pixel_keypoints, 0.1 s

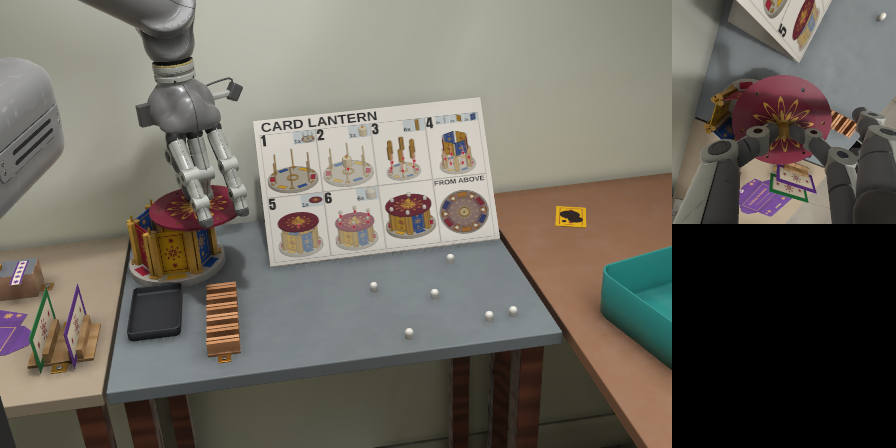R -216 -51 1277, 9 90 42, 53 32 -79, 11, tips 0 -18 175, 30 98 175, 0 15 177, -30 106 171. Camera 688, -6 -88 -46

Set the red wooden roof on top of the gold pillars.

R330342515341447511346453518t500512495i500497501m500480492r500495503
